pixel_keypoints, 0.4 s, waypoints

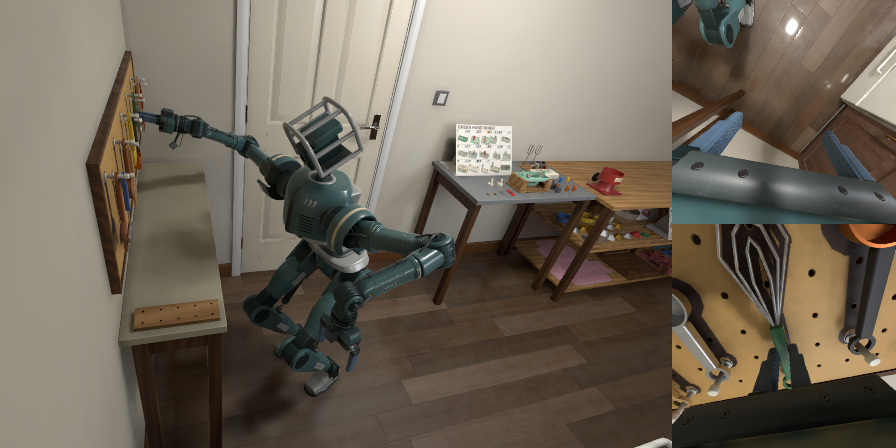R -713 -392 1455, -88 -13 -46, 32 56 -76, 15. L -2 355 1124, -15 83 54, 64 50 -58, 110. Base. Camera 961, 15 -83 -54

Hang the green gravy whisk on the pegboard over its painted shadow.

R338348500303332506302341494 L505644500
